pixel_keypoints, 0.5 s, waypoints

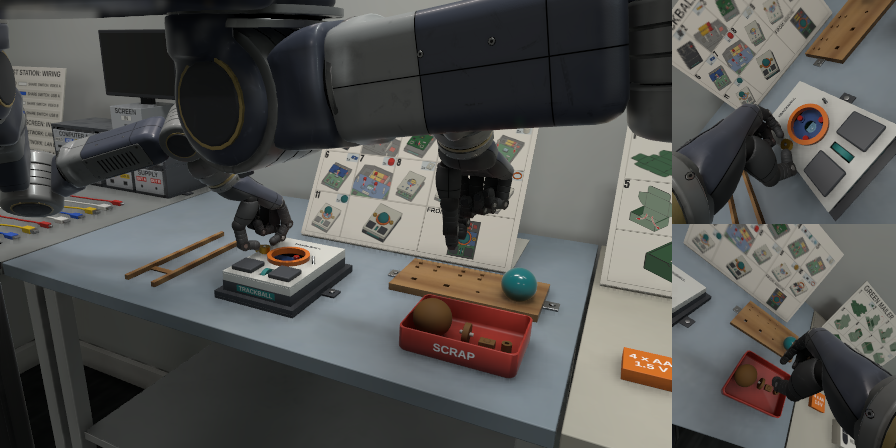R 151 12 684, -1 95 32, 48 -28 83, 12, tips 15 28 124, 15 66 126, 6 44 74, -10 40 66, -21 39 59. L -121 42 916, 0 95 31, -74 21 -64, 10, tips 18 -29 106, 17 -65 108, 6 -43 74, -10 -40 66, -22 -39 59. Base. Camera 382, 0 -95 -32

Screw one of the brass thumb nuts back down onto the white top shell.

R628370500616518503623508497t500500500i500500500m500500500r500500500l500500500 L424436498424543498430536500t500496499i501507498m500500498r500499498l501499498 B500500500
